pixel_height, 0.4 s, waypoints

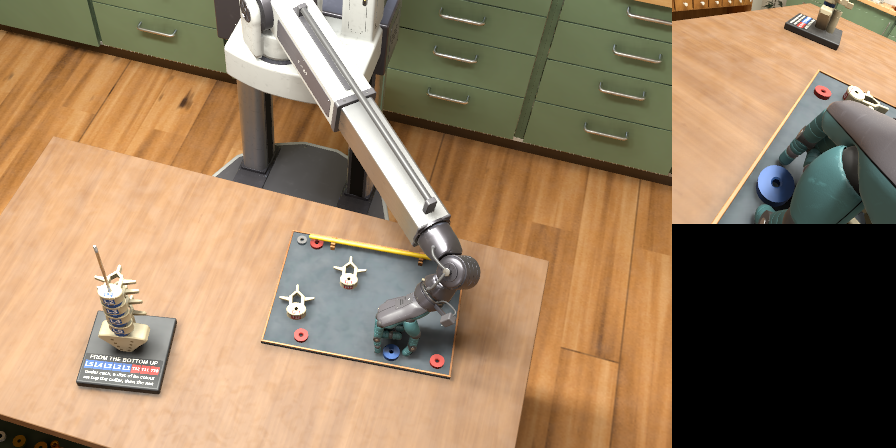R 156 1591 863, -4 94 -35, -99 -1 10, 24, tips 15 17 122, 16 76 123, 6 36 87, -9 31 78, -18 32 70. Base. Camera 1615, 2 80 60, 100 -3 0

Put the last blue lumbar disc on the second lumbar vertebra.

R390348023500500500496t500502500i500495500m500500499r500500498l500500500 B501500500
